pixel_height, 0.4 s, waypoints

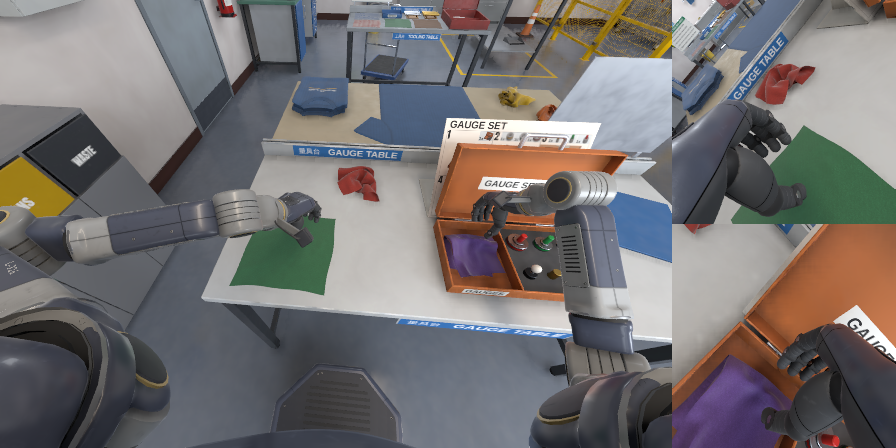R 393 499 382, 1 100 -10, -6 10 99, 46, tips 15 16 125, 21 77 125, 4 77 125, -13 78 122, -27 79 109. L -72 474 359, 7 99 13, -50 15 -85, 45, tips 15 -17 125, 21 -77 126, 4 -77 126, -13 -77 121, -28 -79 109. Base. Head 5 52. Camera 606, 0 79 61, 100 0 0

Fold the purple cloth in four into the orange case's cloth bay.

R488224153511491502499t500500500i500500500m500500500r500500500l500500500 L307226132500500500501t500500500i500500500m500500500l500500500 B500500500
